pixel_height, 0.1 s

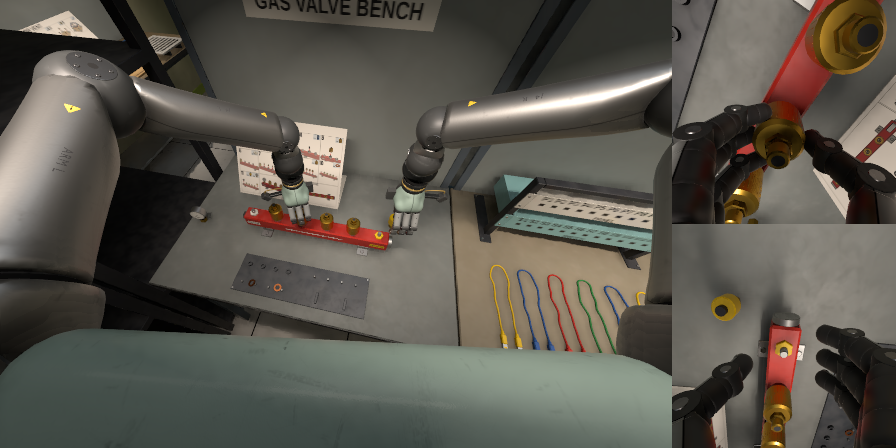R 186 571 381, -1 100 -1, -3 -1 -100, 56, tips 0 -37 145, 23 36 147, 0 36 147, -23 36 147. L -120 626 447, 1 100 0, -22 0 97, 37, tips 0 24 144, 23 -19 145, 0 -31 147, -23 -19 145. Base. Head 2 57. Camera 748, 0 84 54, 100 0 0

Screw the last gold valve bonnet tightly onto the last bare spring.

R397219178500500500501t500499500i500500499m500500500r500500500 L299212123501557501485t500473488i500510497m500524494r500509496 B500500500
